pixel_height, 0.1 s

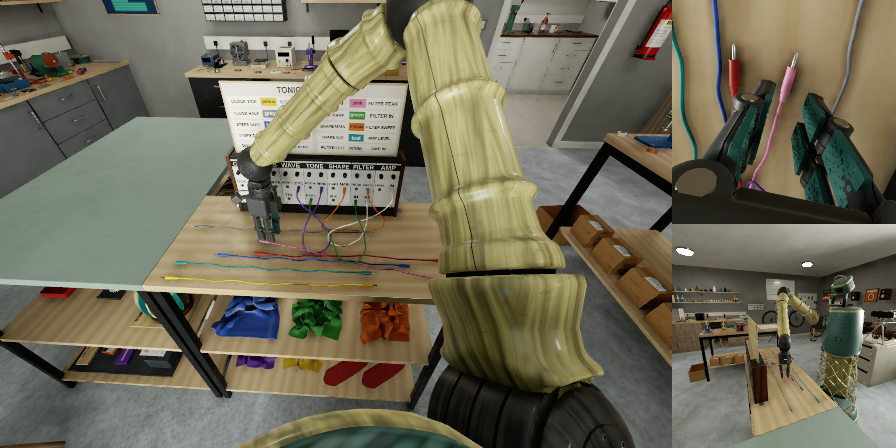R -204 574 638, -1 100 0, 26 0 96, 28. Base. Head -37 40. Camera 623, 0 65 76, 100 0 0

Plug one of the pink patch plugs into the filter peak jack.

R268233040500500500494 B500500500
